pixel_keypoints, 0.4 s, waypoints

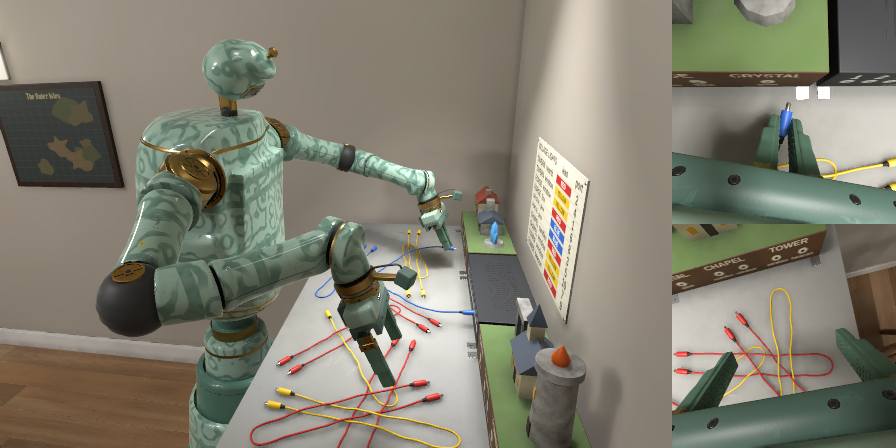R 90 214 736, 41 87 25, -21 36 -91, 110. L 340 63 1365, 43 89 15, -42 34 -84, 11. Base. Camera 641, -5 -93 -36

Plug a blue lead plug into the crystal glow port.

R524601500 L599489507614540518614537512 B500501500
